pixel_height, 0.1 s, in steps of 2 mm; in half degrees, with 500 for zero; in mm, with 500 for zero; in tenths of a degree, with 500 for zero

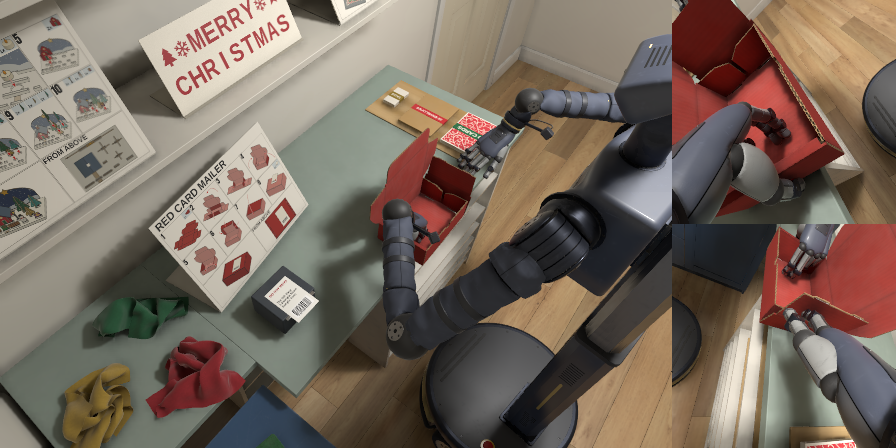R 456 1081 1034, 9 100 4, -87 9 -48, 31, tips 55 104 74, 26 146 92, 4 154 102, -18 145 97, -40 123 85. L 208 1152 811, -8 99 -9, -62 -12 -77, 50, tips 15 -14 125, 24 -80 125, 7 -79 125, -10 -40 66, -21 -39 60. Base. Camera 2033, 0 79 61, 100 0 0

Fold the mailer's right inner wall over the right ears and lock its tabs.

R481166475496488506501t500500500i501500501m501500500 L409247434497501502485t499491499i500501502m500500501r500500500l500500500 B500500500
